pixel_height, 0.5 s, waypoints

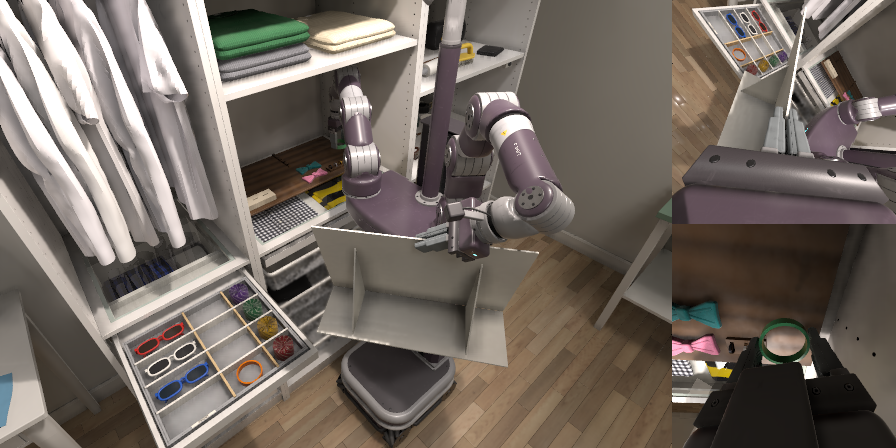R -14 813 1584, 0 100 -1, 59 1 81, 66. L 150 497 552, -63 65 41, 17 -40 90, 7. Base. Camera 959, -2 63 78, 100 4 0

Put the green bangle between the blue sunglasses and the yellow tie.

R339141148500500500490 L425243461501500501493 B528587501
